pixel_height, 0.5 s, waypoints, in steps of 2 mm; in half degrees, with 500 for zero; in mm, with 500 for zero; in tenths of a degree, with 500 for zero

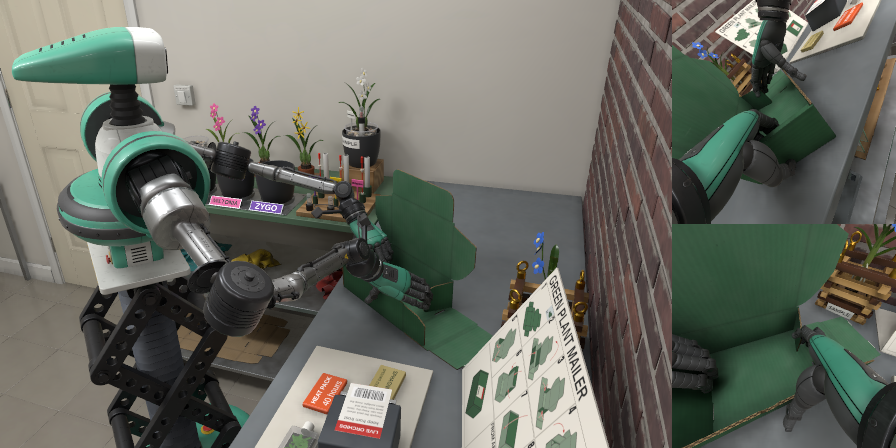R 108 750 1113, -4 86 51, 99 11 -11, 96, tips -15 -6 117, 23 129 107, 2 132 108, -13 131 104, -31 126 83. L 62 775 1254, 10 98 -16, -52 19 84, 27, tips 15 -27 123, 21 -68 125, 4 -71 124, -12 -68 122, -28 -70 109. Base. Camera 1650, -2 45 89, 100 4 0

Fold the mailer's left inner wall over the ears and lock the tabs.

R391291450501500500500t500500500i488504496m514489505r500500501l499500499 L368268439498500499481t501486497i499512498m500506500r500505499l501504500 B500500500
